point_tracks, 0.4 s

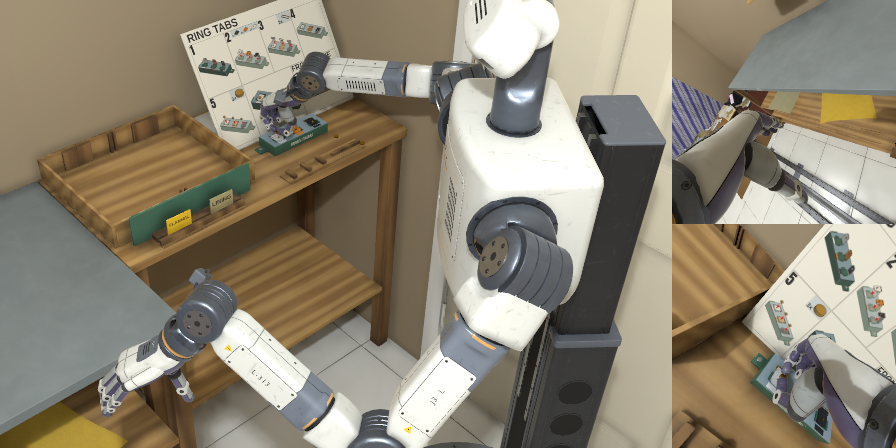R -141 -219 2129, -1 78 62, -79 -39 48, 2, tips 18 34 107, 19 55 108, 7 45 63, -10 43 56, -22 42 51. L -290 268 1369, -2 78 62, 100 -2 5, 96, tips 15 12 123, 21 -106 124, 4 -106 125, -13 -107 122, -28 -104 102. Camera 1978, 2 -78 -62
0: (275.4, 88.8, 2.055)
1: (280.3, 133.9, 2.124)
2: (273.5, 130.9, 2.134)
3: (0.018, 0.034, 0.107)
4: (0.019, 0.055, 0.108)
5: (0.007, 0.045, 0.063)
6: (-0.010, 0.043, 0.056)
7: (-0.022, 0.042, 0.051)
10: (139.4, 341.4, 1.294)
11: (186.4, 394.3, 1.372)
12: (111.2, 396.4, 1.366)
13: (0.015, 0.012, 0.123)
14: (0.021, -0.106, 0.124)
15: (0.004, -0.106, 0.125)
16: (-0.013, -0.107, 0.122)
17: (-0.028, -0.104, 0.102)

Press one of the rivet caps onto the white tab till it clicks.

0: (275.6, 88.9, 2.055)
1: (280.2, 133.8, 2.125)
2: (273.9, 131.0, 2.134)
3: (0.018, 0.037, 0.105)
4: (0.020, 0.052, 0.107)
5: (0.007, 0.044, 0.066)
6: (-0.010, 0.042, 0.059)
7: (-0.021, 0.041, 0.053)
10: (139.4, 341.6, 1.294)
11: (186.4, 394.4, 1.372)
12: (111.2, 396.6, 1.366)
